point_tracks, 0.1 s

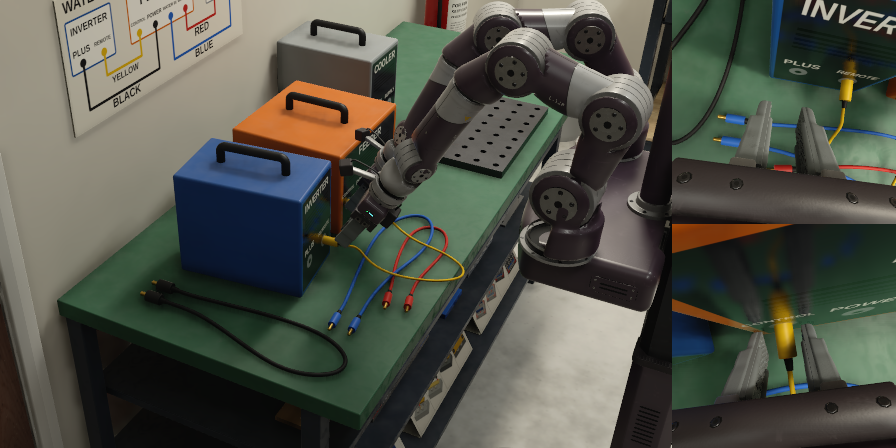R 46 -49 1992, -50 57 66, 46 -47 75, 34. L 21 20 1734, -53 59 62, 34 -52 78, 26. Base. Camera 2019, 2 -83 -55
0: (385.4, 167.1, 1.913)
1: (350.5, 206.2, 1.972)
2: (361.5, 194.9, 2.013)
10: (381.3, 195.1, 1.660)
11: (350.1, 226.9, 1.752)
12: (342.0, 239.9, 1.716)
base: (0.000, 0.000, 0.000)

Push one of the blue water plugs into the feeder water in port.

0: (386.8, 165.8, 1.910)
1: (351.8, 205.1, 1.969)
2: (362.8, 193.8, 2.010)
10: (380.9, 195.1, 1.660)
11: (349.7, 226.9, 1.753)
12: (341.5, 239.8, 1.716)
